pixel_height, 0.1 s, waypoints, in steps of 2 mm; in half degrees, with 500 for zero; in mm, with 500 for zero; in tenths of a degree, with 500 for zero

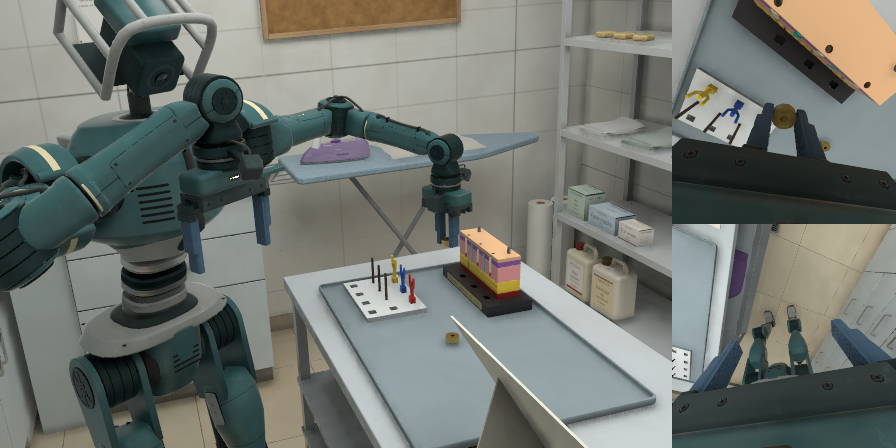R -167 344 898, 0 100 0, -65 0 -76, 110. L 216 572 1473, 1 100 -1, 61 -1 -79, 26. Base. Camera 1573, -2 33 94, 100 6 0

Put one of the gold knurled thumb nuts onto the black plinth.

R230249614 L452232505501462499493 B500500500
